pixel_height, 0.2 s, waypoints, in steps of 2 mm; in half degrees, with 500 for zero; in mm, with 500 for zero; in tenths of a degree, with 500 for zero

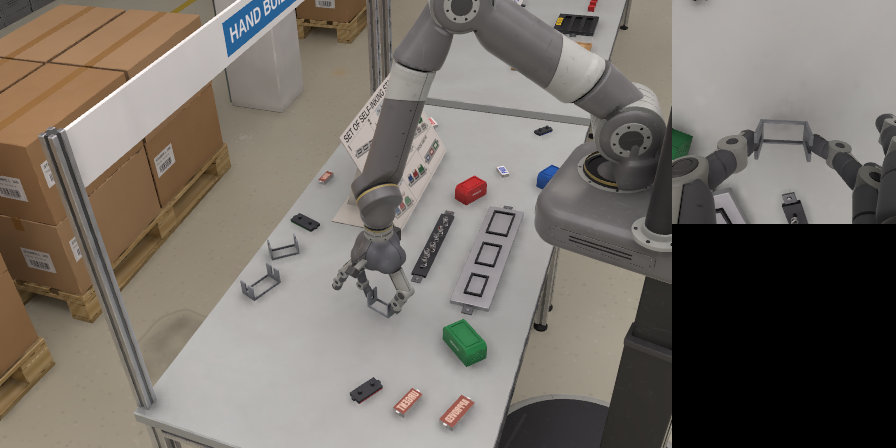R 21 1099 1176, 0 100 0, -74 0 67, 53, tips 0 -40 176, 30 104 172, 0 36 178, -30 104 172. Base. Camera 2028, -4 60 80, 100 7 0

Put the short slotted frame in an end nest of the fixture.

R380289474500500500485t500510498i500494503m500484496r500495503
